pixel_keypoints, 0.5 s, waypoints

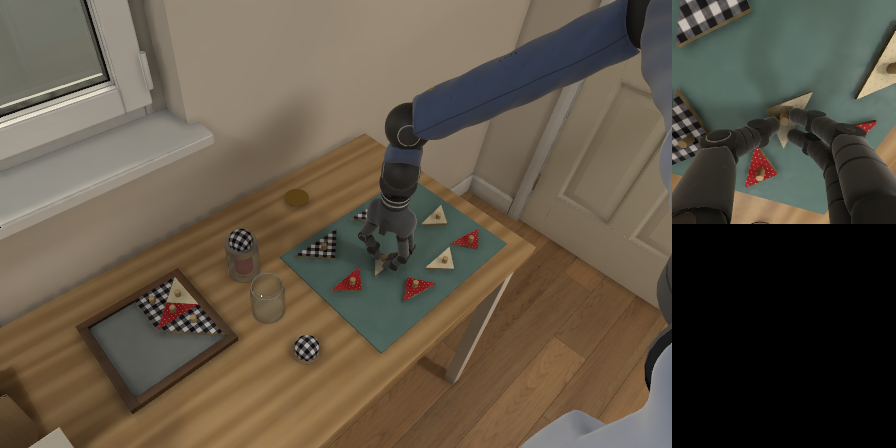R 113 76 1174, -6 69 73, 87 39 -30, 10, tips 0 -17 176, 15 16 178, -15 16 178. Camera 1691, 6 -69 -72

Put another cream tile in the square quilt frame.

R553497504543546503550552505t500502500i500498500m500493499
